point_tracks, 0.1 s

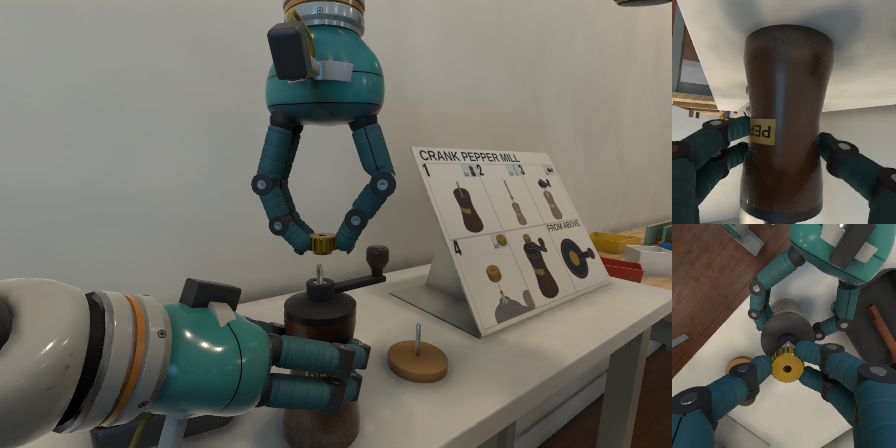R -9 7 266, 0 98 18, -98 -3 18, 17, tips 0 -17 145, 12 16 146, -12 19 146. L -17 109 280, 57 28 77, -78 -10 62, 47, tips 0 32 145, 12 -31 146, -12 -33 146. Base. Camera 230, 0 -99 -17
0: (323.4, 76.2, 0.244)
1: (346.3, 232.1, 0.262)
2: (302.0, 230.3, 0.269)
3: (0.000, -0.017, 0.145)
4: (0.012, 0.016, 0.146)
5: (-0.012, 0.019, 0.146)
10: (187.8, 352.6, 0.188)
11: (289.1, 336.2, 0.301)
12: (346.3, 362.1, 0.260)
13: (0.000, 0.032, 0.145)
14: (0.012, -0.031, 0.146)
15: (-0.012, -0.033, 0.146)
base: (0.000, 0.000, 0.000)

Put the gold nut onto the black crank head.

0: (323.3, 80.4, 0.245)
1: (337.2, 235.3, 0.264)
2: (310.8, 234.2, 0.268)
3: (0.000, -0.005, 0.140)
4: (0.012, 0.007, 0.143)
5: (-0.012, 0.009, 0.143)
10: (187.7, 354.2, 0.187)
11: (294.7, 339.4, 0.296)
12: (338.9, 359.6, 0.264)
13: (0.000, 0.000, 0.134)
14: (0.012, -0.006, 0.140)
15: (-0.012, -0.008, 0.139)
